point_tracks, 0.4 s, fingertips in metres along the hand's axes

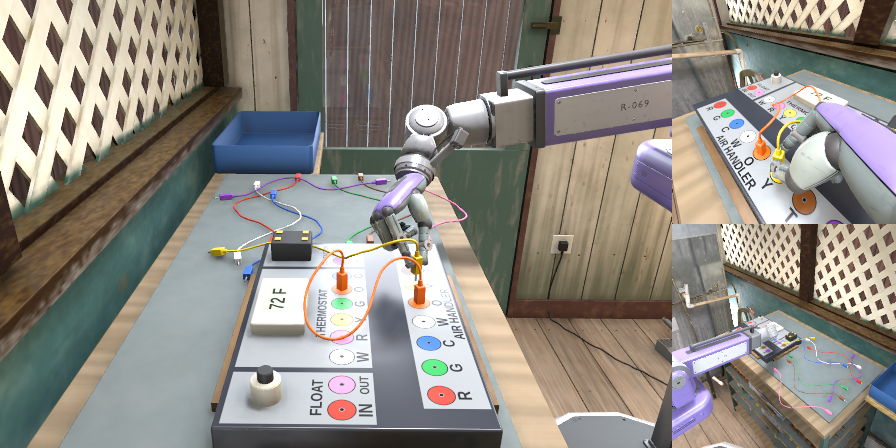R 118 50 810, 30 94 -18, -87 19 -45, 0, tips 15 37 122, 16 61 122, 7 32 75, -8 29 67, -17 31 60. Base. Camera 467, 0 -92 -40
0: (388.9, 181.9, 0.831)
1: (420.1, 255.3, 0.814)
2: (409.3, 258.3, 0.805)
3 thumb: (0.015, 0.037, 0.122)
4 index: (0.016, 0.061, 0.122)
5 middle: (0.007, 0.032, 0.075)
6 ring: (-0.008, 0.029, 0.067)
7 little: (-0.017, 0.031, 0.060)
base: (0.000, 0.000, 0.000)

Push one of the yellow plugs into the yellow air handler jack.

0: (388.8, 182.2, 0.832)
1: (419.9, 255.5, 0.816)
2: (409.1, 258.5, 0.806)
3 thumb: (0.016, 0.042, 0.120)
4 index: (0.016, 0.057, 0.121)
5 middle: (0.007, 0.033, 0.076)
6 ring: (-0.009, 0.029, 0.067)
7 little: (-0.016, 0.031, 0.062)
